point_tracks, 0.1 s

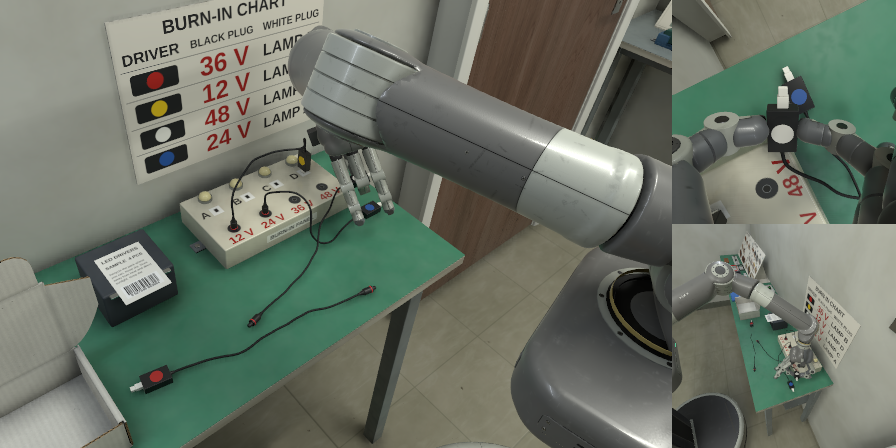R 48 -87 1123, 27 69 67, 22 63 -74, 22, tips 0 -25 157, 30 101 174, 0 20 160, -30 106 171. Base. Camera 754, 8 -74 -67
0: (343.4, 132.2, 1.043)
1: (356.0, 174.0, 1.139)
2: (361.3, 185.9, 1.108)
3: (0.000, -0.025, 0.157)
4: (0.030, 0.101, 0.174)
5: (0.000, 0.020, 0.160)
6: (-0.030, 0.106, 0.171)
base: (0.000, 0.000, 0.000)

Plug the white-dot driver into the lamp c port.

0: (343.9, 136.1, 1.048)
1: (357.4, 179.4, 1.139)
2: (360.8, 187.2, 1.119)
3: (0.000, -0.022, 0.156)
4: (0.030, 0.101, 0.173)
5: (0.000, 0.016, 0.158)
6: (-0.030, 0.111, 0.168)
